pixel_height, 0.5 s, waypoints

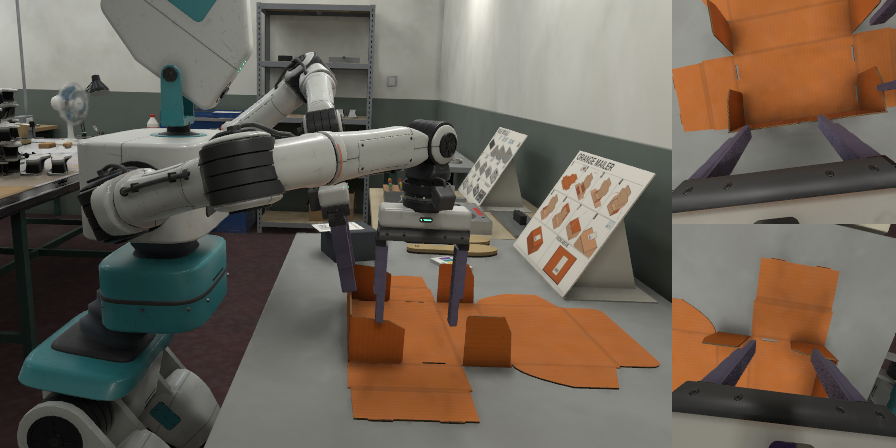R 129 337 878, -2 100 0, -100 -2 1, 99. L 30 328 1058, 19 98 3, -1 4 -100, 120. Base. Camera 421, 1 22 97, 100 -2 0

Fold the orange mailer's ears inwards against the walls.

R448299108500500498499 L349282071502500501501
